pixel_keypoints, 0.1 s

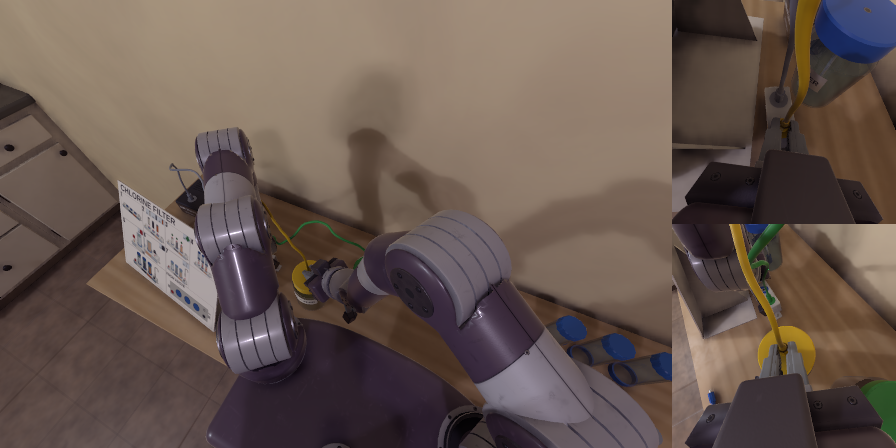R -65 127 710, -49 1 87, 71 -57 41, 12. L -310 66 890, -53 3 84, 65 -63 43, 13. Base. Camera 830, 0 -58 -81

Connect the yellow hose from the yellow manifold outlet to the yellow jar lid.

R497585506472577510478569502 L414532504407528501402534507
